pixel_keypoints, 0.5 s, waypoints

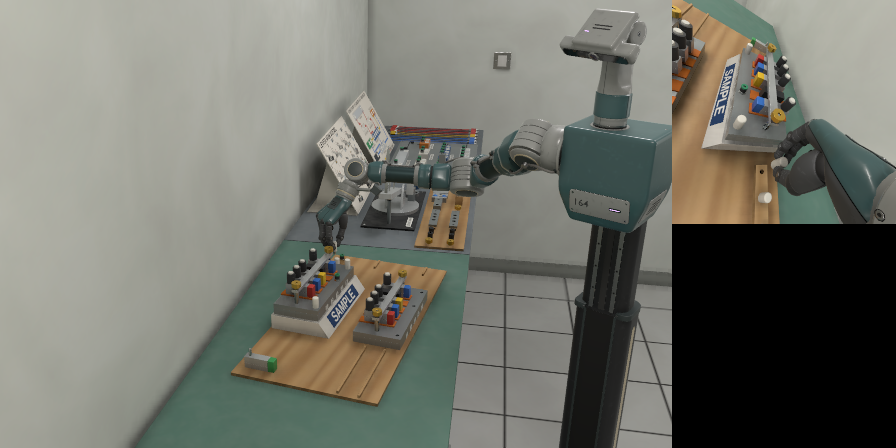R -5 58 2091, 1 92 39, -75 26 -60, 7, tips 15 35 124, 24 58 125, 7 57 125, -9 40 59, -21 39 53. Base. Camera 959, -1 -93 -38

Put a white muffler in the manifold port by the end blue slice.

R515461478517518477514521478t501511497i499494498m499494498r499501498l500501499 B500500500
